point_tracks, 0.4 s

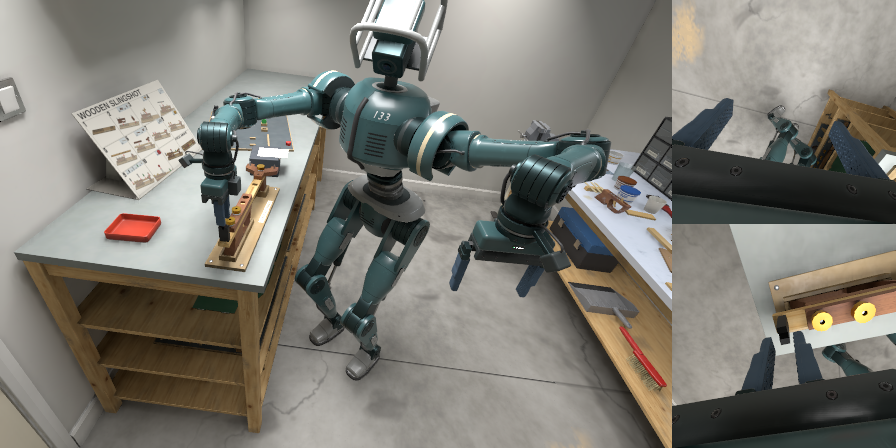R -278 -17 878, -11 80 58, 8 -58 81, 22. L 267 108 622, -10 80 59, -99 -10 -3, 110. Base. Camera 690, 10 -81 -58
0: (218.2, 173.0, 0.808)
1: (219.0, 221.1, 0.861)
2: (224.9, 211.4, 0.895)
10: (514.8, 230.2, 0.552)
11: (451.3, 281.2, 0.620)
12: (524.3, 288.0, 0.624)
base: (0.000, 0.000, 0.000)

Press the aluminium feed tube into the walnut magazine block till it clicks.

0: (218.2, 173.2, 0.808)
1: (219.1, 221.2, 0.860)
2: (224.9, 211.6, 0.895)
10: (514.8, 230.2, 0.552)
11: (451.3, 281.3, 0.620)
12: (524.3, 288.0, 0.624)
base: (-0.001, -0.002, -0.011)
